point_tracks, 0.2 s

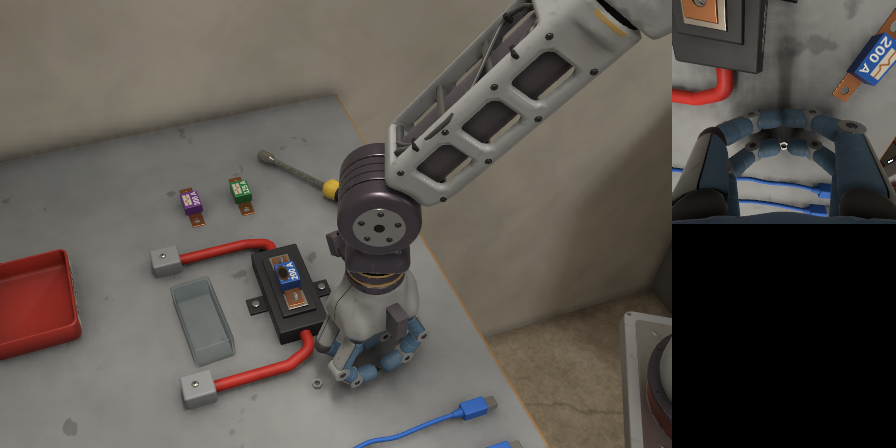R 39 156 855, 0 71 70, 87 -35 36, 0, tips 18 -8 130, 18 5 130, -18 11 131, -18 -12 130. Base. Camera 715, 0 -71 -70
0: (373.0, 291.5, 0.771)
1: (361.6, 363.5, 0.852)
2: (376.5, 356.3, 0.859)
3: (0.018, -0.008, 0.130)
4: (0.018, 0.005, 0.130)
5: (-0.018, 0.011, 0.131)
6: (-0.018, -0.012, 0.130)
base: (0.000, 0.000, 0.000)

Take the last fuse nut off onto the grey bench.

0: (372.8, 295.0, 0.777)
1: (361.3, 366.4, 0.857)
2: (376.2, 359.2, 0.864)
3: (0.018, -0.006, 0.129)
4: (0.018, 0.003, 0.129)
5: (-0.018, 0.006, 0.129)
6: (-0.018, -0.009, 0.129)
